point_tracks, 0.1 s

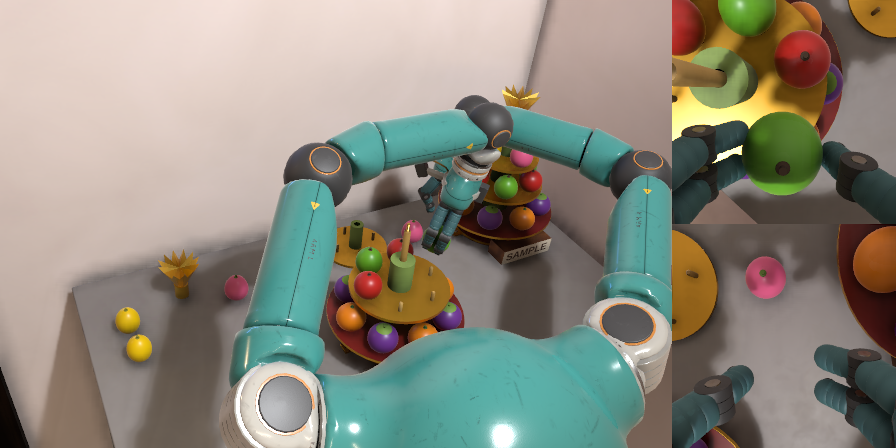R 219 -40 1405, -11 65 75, 96 -13 26, 36, tips 0 -27 146, 12 26 147, -12 26 146. L 179 19 1212, -24 72 65, 37 -55 75, 42, tips 0 30 146, 12 -29 147, -12 -29 147. Base. Camera 967, 6 -79 -61
0: (457.0, 160.9, 1.315)
1: (429.8, 205.3, 1.397)
2: (455.1, 201.8, 1.412)
3: (0.000, -0.027, 0.146)
4: (0.012, 0.026, 0.147)
5: (-0.012, 0.026, 0.146)
10: (461.8, 181.8, 1.134)
11: (441.7, 224.0, 1.235)
12: (432.7, 243.8, 1.189)
13: (0.000, 0.030, 0.146)
14: (0.012, -0.029, 0.147)
15: (-0.012, -0.029, 0.147)
base: (0.000, 0.000, 0.000)

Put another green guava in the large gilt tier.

0: (457.3, 160.9, 1.314)
1: (430.1, 205.3, 1.397)
2: (455.3, 201.8, 1.411)
5: (-0.012, 0.027, 0.147)
10: (461.3, 184.6, 1.136)
11: (440.4, 229.0, 1.232)
12: (433.7, 244.1, 1.197)
13: (0.000, 0.023, 0.144)
14: (0.012, -0.024, 0.145)
15: (-0.012, -0.023, 0.146)
